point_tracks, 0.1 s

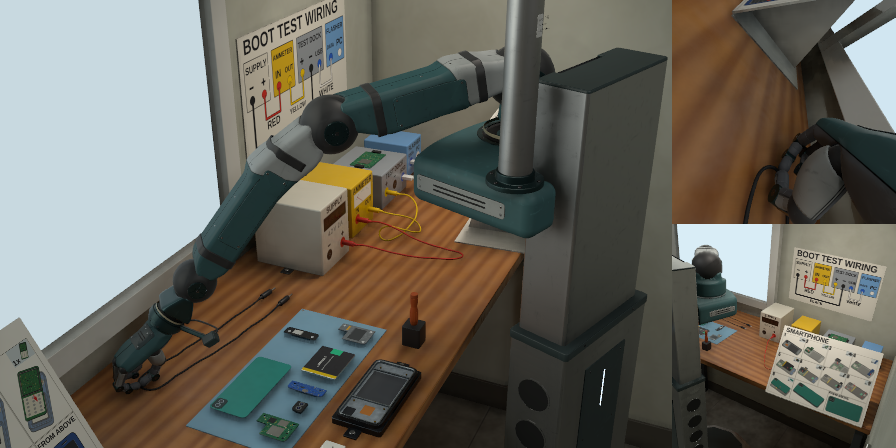R -357 295 1541, -14 77 63, -83 26 -50, 0, tips 18 38 105, 21 52 106, 6 43 72. Base. Camera 1755, -4 -89 -45
0: (136.0, 341.2, 1.466)
1: (141.9, 384.6, 1.546)
2: (131.4, 388.5, 1.536)
3: (0.018, 0.038, 0.105)
4: (0.021, 0.052, 0.106)
5: (0.006, 0.043, 0.072)
base: (0.000, 0.000, 0.000)

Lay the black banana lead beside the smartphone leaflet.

0: (136.3, 340.4, 1.466)
1: (142.3, 383.9, 1.546)
2: (131.9, 387.8, 1.536)
3: (0.020, 0.053, 0.096)
4: (0.022, 0.039, 0.098)
5: (0.006, 0.043, 0.070)
